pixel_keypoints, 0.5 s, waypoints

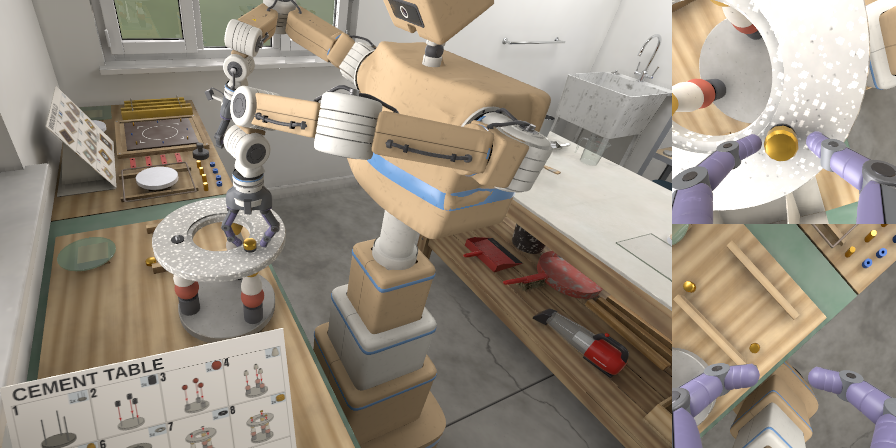R -318 -239 1189, -28 73 62, 34 -53 78, 37, tips 0 -27 130, 0 27 130. L -188 38 888, -10 77 62, 99 3 12, 38, tips 0 28 146, 0 -27 146. Base. Camera 1634, 8 -81 -59

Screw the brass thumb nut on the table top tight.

R398323500386385497399372503t500499500i500500500 L413458500424524498405523501t500489498i500514497 B500500500
